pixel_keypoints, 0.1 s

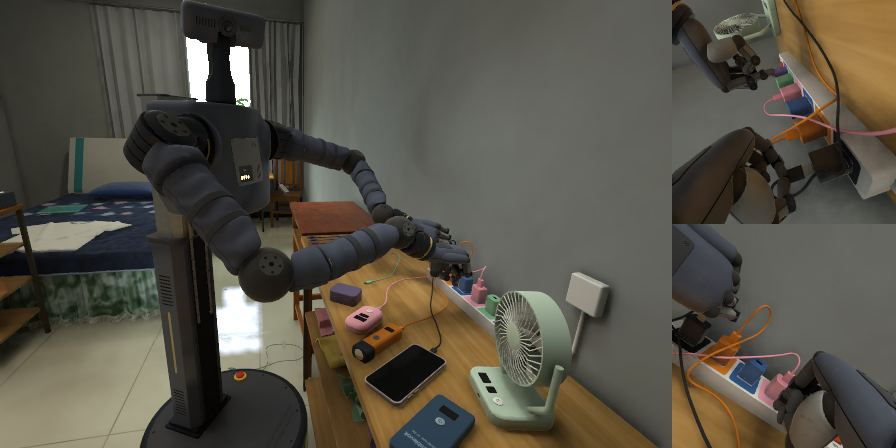R 296 145 829, 34 88 34, 92 -39 10, 0, tips 21 44 80, 17 46 124, 6 43 75, -10 40 66, -21 34 61. L 340 73 989, 91 32 27, -21 -21 96, 0, tips 18 -38 105, 19 -52 107, 6 -45 63, -10 -42 56, -22 -42 51. Base. Camera 442, 3 -96 -28

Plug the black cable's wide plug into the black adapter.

R606524500t500500500i500501501m500500500r500500500l500500500 L579518501t502491495i502508495m500501500r500500500l500500500 B500500500
